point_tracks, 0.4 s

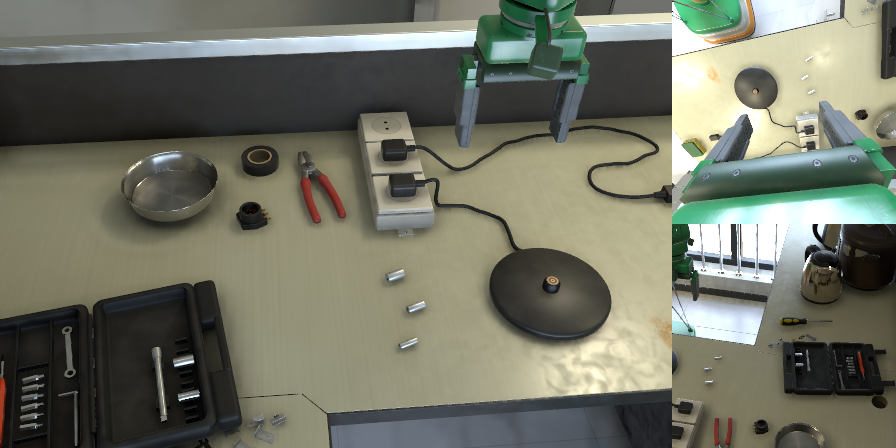R 188 -102 773, 0 74 68, -100 5 -7, 94. Camera 759, 0 -74 -68
0: (531.4, 24.6, 0.692)
1: (562.2, 125.4, 0.777)
2: (457.9, 130.4, 0.769)

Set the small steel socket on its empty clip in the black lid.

0: (527.0, 41.7, 0.698)
1: (539.5, 139.7, 0.783)
2: (472.3, 140.2, 0.782)
